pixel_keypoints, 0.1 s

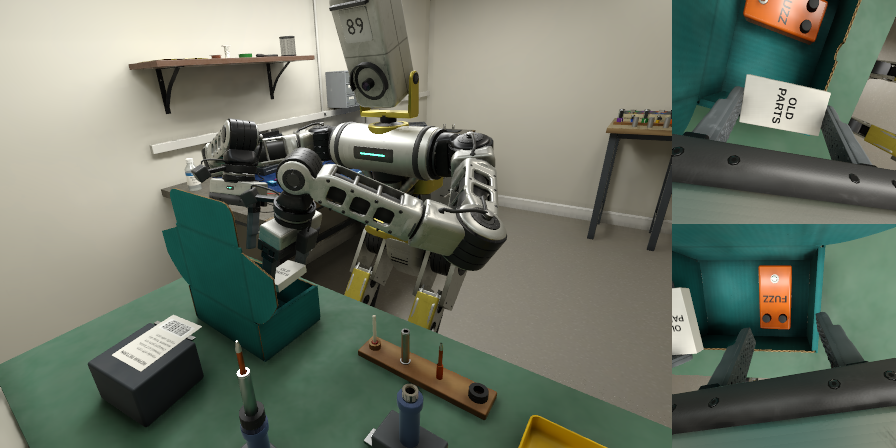R -204 32 759, -8 99 14, -90 -13 43, 65. L -95 90 685, -19 82 54, 56 -36 75, 79. Base. Camera 467, -6 -92 -39

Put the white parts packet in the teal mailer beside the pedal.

R393399504413490515376486492 L439508528451568521415602536 B500500500
